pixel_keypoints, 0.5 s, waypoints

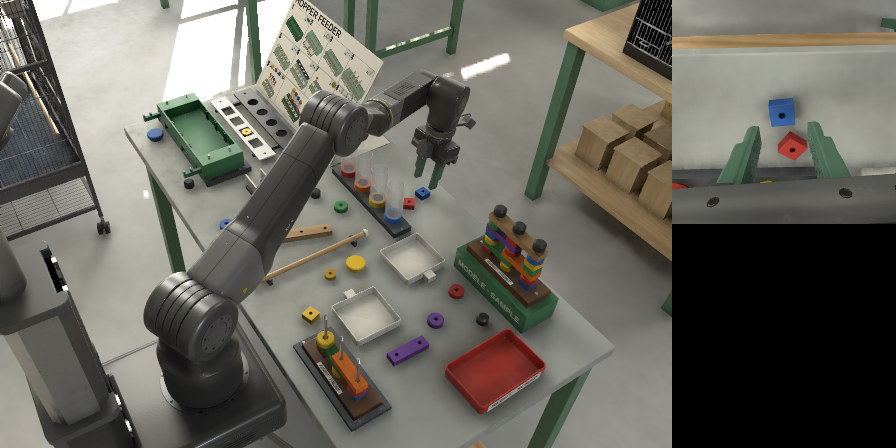R 219 -111 1638, -15 76 63, 59 58 -56, 43. Base. Camera 1143, 1 -70 -71

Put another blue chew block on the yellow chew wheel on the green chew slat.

R597390520577439519594460519 B500500500
